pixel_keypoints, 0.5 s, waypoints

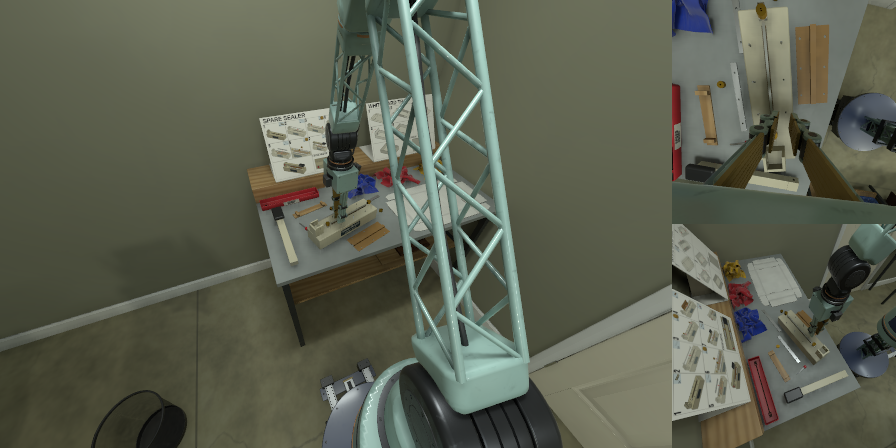R 14 -35 975, 0 70 71, 43 65 -63, 22. Camera 792, 0 -70 -71

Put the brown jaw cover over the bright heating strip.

R532458519526488515533497518
